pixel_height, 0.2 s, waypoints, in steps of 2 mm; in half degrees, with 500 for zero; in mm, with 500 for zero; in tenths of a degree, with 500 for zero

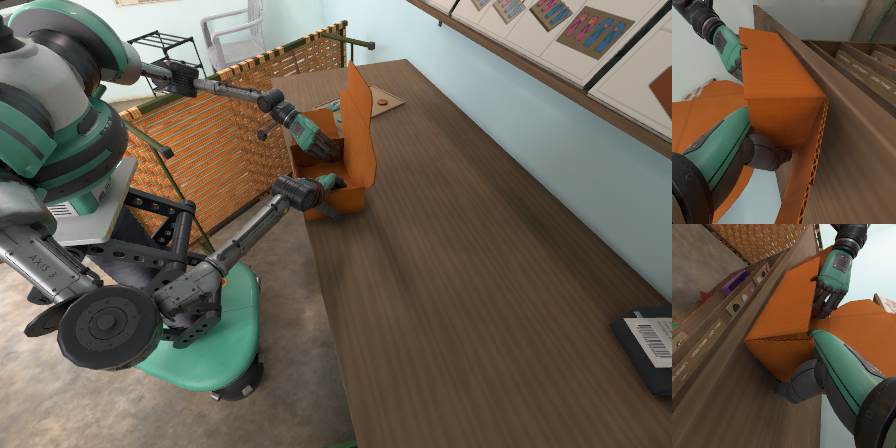R -22 549 538, 53 84 11, -16 -2 99, 29, tips 15 24 124, 21 69 125, 4 69 125, -12 69 121, -27 72 109. L -46 536 756, 73 67 17, -24 2 97, 0, tips 12 -37 124, 21 -49 118, 6 -51 115, -12 -81 122, -27 -82 110. Base. Camera 1369, -3 75 66, 100 4 0

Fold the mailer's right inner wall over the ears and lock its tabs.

R337213405493499496508t500496500i500504500m500504500r500504500l500504500 L328154414500500501500t503477491i499508496m499508494r500500500l500500500 B500500500
